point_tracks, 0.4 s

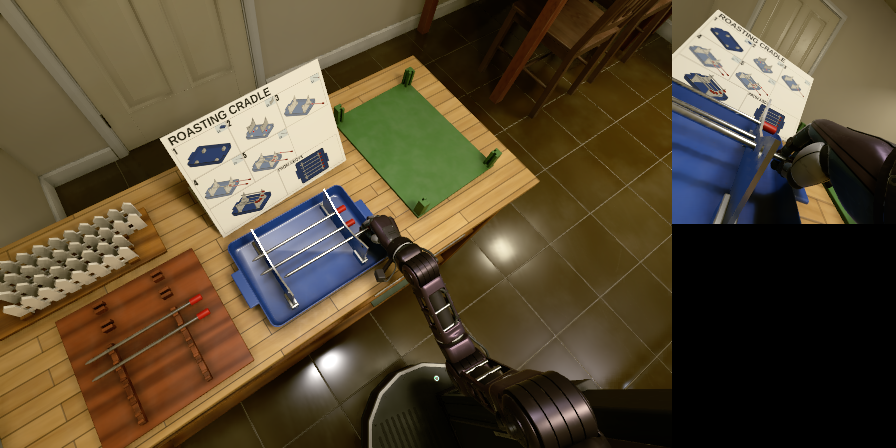R 74 16 940, -43 4 90, -25 -96 -8, 0, tips 12 42 101, 19 40 104, 3 41 105, -8 37 47, -18 35 42. Base. Camera 1695, 6 -42 -91
0: (389.8, 228.0, 0.831)
1: (364.5, 232.9, 0.941)
2: (362.6, 225.4, 0.939)
3: (0.012, 0.042, 0.101)
4: (0.019, 0.040, 0.104)
5: (0.003, 0.041, 0.105)
6: (-0.008, 0.037, 0.047)
7: (-0.018, 0.035, 0.042)
base: (0.000, 0.000, 0.000)

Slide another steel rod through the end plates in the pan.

0: (387.8, 229.1, 0.829)
1: (363.2, 233.5, 0.939)
2: (361.3, 226.0, 0.938)
3: (0.020, 0.071, 0.081)
4: (0.015, 0.023, 0.094)
5: (0.004, 0.030, 0.099)
6: (-0.008, 0.037, 0.048)
